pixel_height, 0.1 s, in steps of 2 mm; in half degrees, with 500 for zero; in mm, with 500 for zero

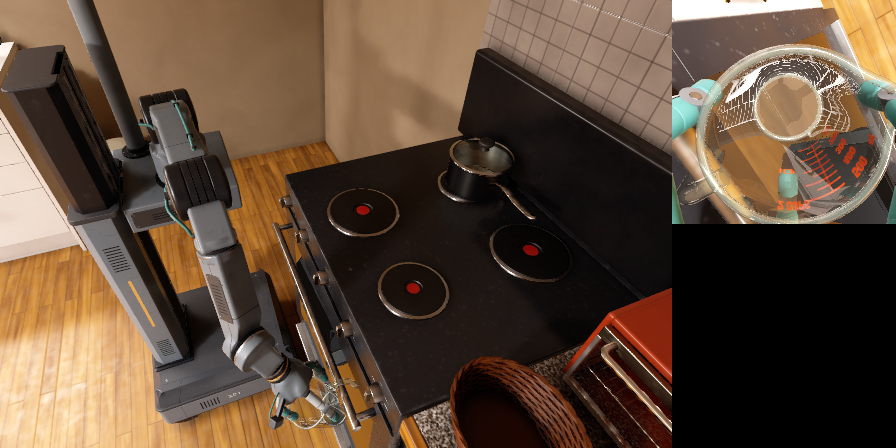R -37 934 390, 50 86 -8, -61 42 67, 105, tips 0 -58 147, 54 36 146, -48 32 147. Camera 1656, 0 69 72, 100 0 0

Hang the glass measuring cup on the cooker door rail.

R317401362500500500538t500479500i521508499m479509500
